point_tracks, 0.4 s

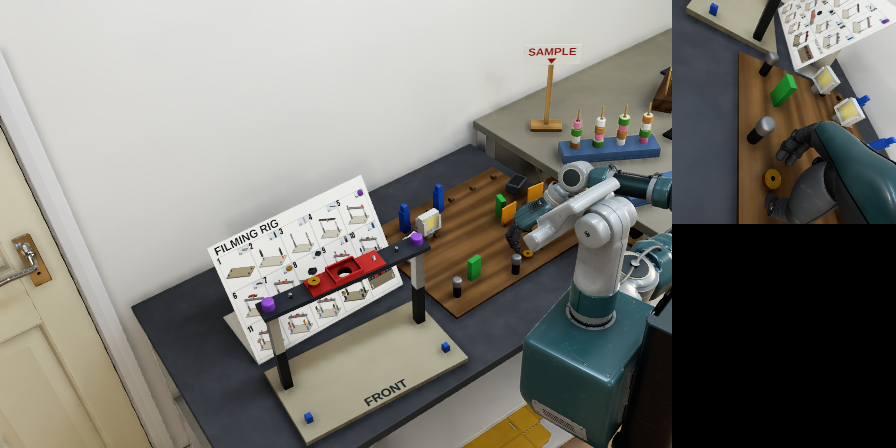R 489 56 1853, 11 77 63, -99 10 5, 40, tips 15 19 124, 24 74 125, 7 75 126, -10 40 66, -21 39 60. Base. Camera 2085, -11 -76 -64
0: (531.1, 208.4, 1.777)
1: (540.4, 244.1, 1.851)
2: (516.3, 246.5, 1.854)
3: (0.015, 0.019, 0.124)
4: (0.024, 0.074, 0.125)
5: (0.007, 0.075, 0.126)
6: (-0.010, 0.040, 0.066)
7: (-0.021, 0.039, 0.060)
base: (0.000, 0.000, 0.000)

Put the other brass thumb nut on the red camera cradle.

0: (530.4, 214.4, 1.789)
1: (536.0, 249.8, 1.865)
2: (518.6, 251.5, 1.866)
3: (0.015, 0.029, 0.124)
4: (0.024, 0.064, 0.125)
5: (0.007, 0.063, 0.125)
6: (-0.010, 0.040, 0.067)
7: (-0.020, 0.039, 0.060)
